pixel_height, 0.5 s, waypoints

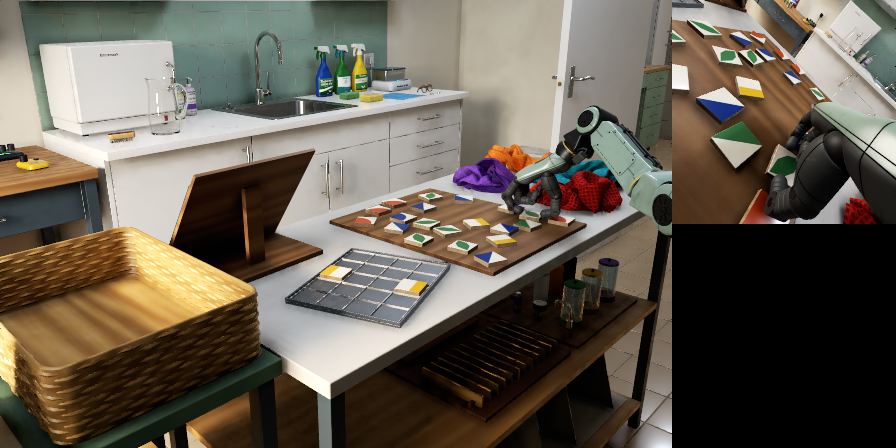R 466 473 1407, 0 100 0, -85 0 53, 25, tips 22 25 130, 22 85 130, 8 52 86, -14 49 76. Base. Camera 488, -1 32 95, 100 2 0

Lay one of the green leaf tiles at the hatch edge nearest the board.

R518203056500499500485t501507497i501493498m500500493r500501494 B500500500
